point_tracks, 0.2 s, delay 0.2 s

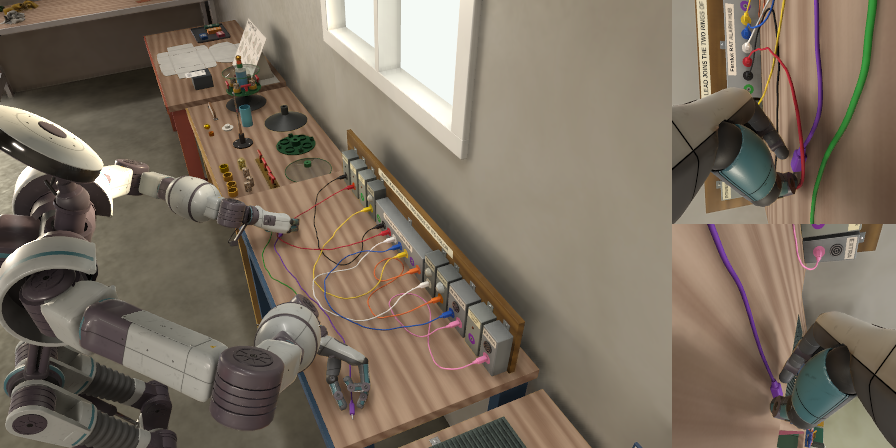R 38 440 1351, 9 97 -23, 99 -10 -3, 9, tips 21 37 153, 23 80 155, 8 54 93. L -169 6 1946, 28 4 96, -95 -10 28, 10, tips 21 -37 153, 23 -80 155, 8 -54 93. Base. Camera 1194, -7 -79 -61
0: (345.9, 351.0, 1.380)
1: (344.5, 401.0, 1.352)
2: (356.3, 400.0, 1.351)
3: (0.021, 0.037, 0.153)
4: (0.023, 0.080, 0.155)
5: (0.008, 0.054, 0.093)
10: (274.7, 223.5, 1.831)
11: (283.8, 224.3, 1.950)
12: (291.5, 225.1, 1.941)
13: (0.021, -0.037, 0.153)
14: (0.023, -0.080, 0.155)
15: (0.008, -0.054, 0.093)
base: (0.000, 0.000, 0.000)

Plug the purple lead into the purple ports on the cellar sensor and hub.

0: (346.0, 352.0, 1.382)
1: (344.5, 401.9, 1.354)
2: (356.4, 400.9, 1.353)
3: (0.022, 0.038, 0.153)
10: (272.1, 228.1, 1.811)
11: (281.4, 228.6, 1.931)
12: (289.2, 229.5, 1.922)
13: (0.021, -0.037, 0.154)
